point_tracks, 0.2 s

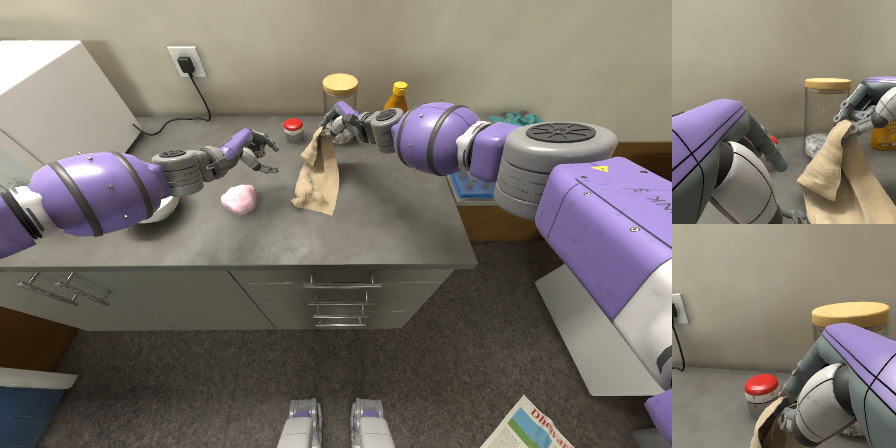R -39 -249 663, -71 24 66, -2 -95 32, 0, tips 9 45 121, 18 51 123, 6 45 63, -10 43 56. L -155 -164 614, 62 17 76, 3 97 -24, 26, tips 15 -19 124, 15 -75 125, 6 -43 74, -10 -40 67. Base. Head 0 54. Camera 1412, 0 -58 -81
0: (354.6, 106.0, 0.584)
1: (320.5, 133.6, 0.660)
2: (320.5, 127.4, 0.667)
3: (0.009, 0.045, 0.121)
4: (0.018, 0.051, 0.123)
5: (0.006, 0.045, 0.063)
6: (-0.010, 0.043, 0.056)
10: (226.5, 136.1, 0.522)
11: (272.4, 165.7, 0.609)
12: (273.0, 149.0, 0.619)
13: (0.015, -0.019, 0.124)
14: (0.015, -0.075, 0.125)
15: (0.006, -0.043, 0.074)
16: (-0.010, -0.040, 0.067)
base: (0.000, 0.000, 0.000)
head: (-0.001, 0.950)

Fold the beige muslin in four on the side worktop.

0: (353.3, 110.9, 0.599)
1: (319.7, 136.2, 0.676)
2: (319.9, 130.1, 0.682)
3: (0.019, 0.071, 0.108)
4: (0.023, 0.024, 0.107)
5: (0.006, 0.044, 0.063)
6: (-0.010, 0.042, 0.056)
10: (232.7, 137.7, 0.525)
11: (275.3, 166.6, 0.618)
12: (275.8, 149.7, 0.627)
13: (0.016, -0.019, 0.124)
14: (0.015, -0.076, 0.125)
head: (-0.001, 0.949)
